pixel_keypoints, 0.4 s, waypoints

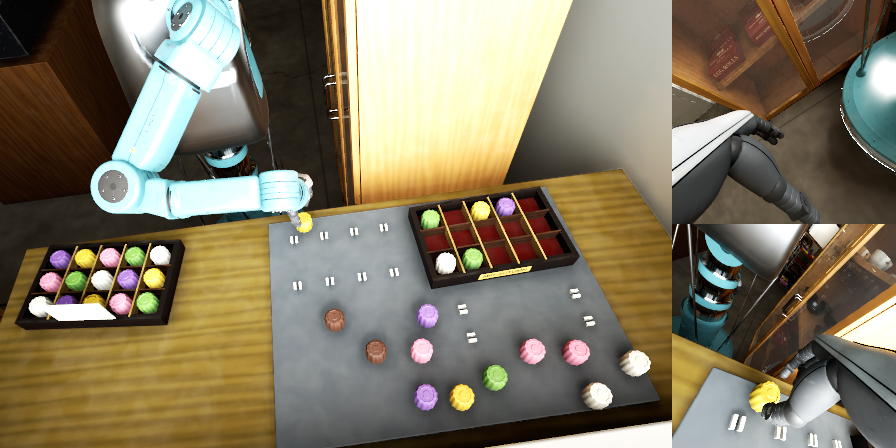R -77 -28 961, 6 59 81, 21 -80 56, 27, tips 15 18 125, 15 76 126, 6 44 74. L -379 -339 1692, -26 65 72, -91 8 -40, 96, tips 15 12 123, 21 -106 124, 4 -106 125. Base. Camera 1642, -6 -58 -81

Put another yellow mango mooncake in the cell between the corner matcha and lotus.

R458437520463503516468475519t500499500i500501500m500500499 L407333500 B500500500
